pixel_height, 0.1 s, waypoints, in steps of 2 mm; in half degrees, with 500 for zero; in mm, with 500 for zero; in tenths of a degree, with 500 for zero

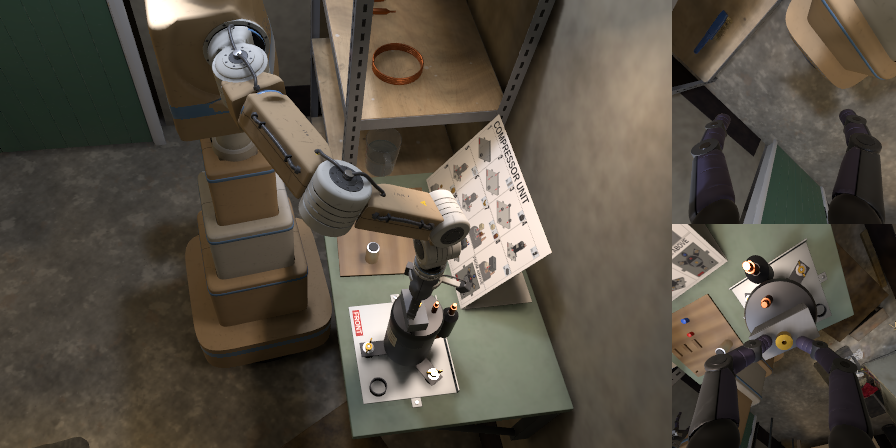R 211 1115 536, 0 100 0, -38 0 -92, 27, tips 0 -22 146, 0 22 147. L -272 1454 1390, 5 100 8, -49 9 -87, 126, tips 0 74 146, 0 -73 147. Base. Camera 2181, 3 84 55, 100 -4 0

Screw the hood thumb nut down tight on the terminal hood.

R415301533500499500498t500502500i500497499 L237110363499500500500t500501500i500500500 B500500500
